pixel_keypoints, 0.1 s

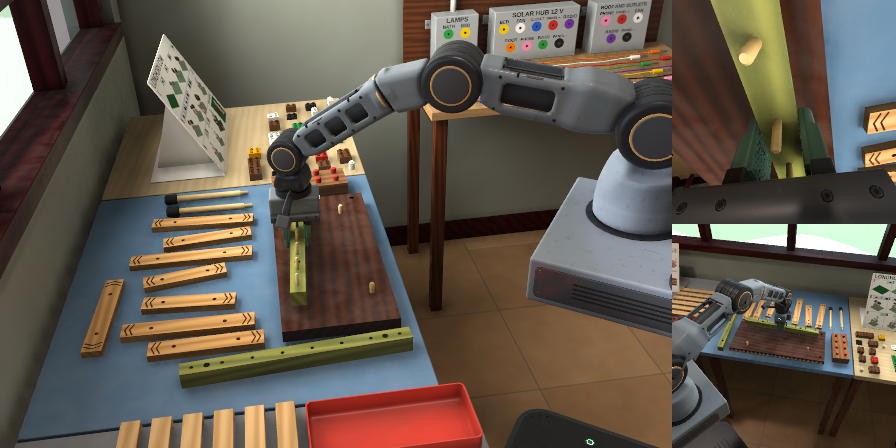R -76 27 1389, 5 86 51, -100 7 -2, 28. Base. Camera 805, -5 -86 -52

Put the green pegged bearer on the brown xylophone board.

R457445504467523503456525504 B500500500
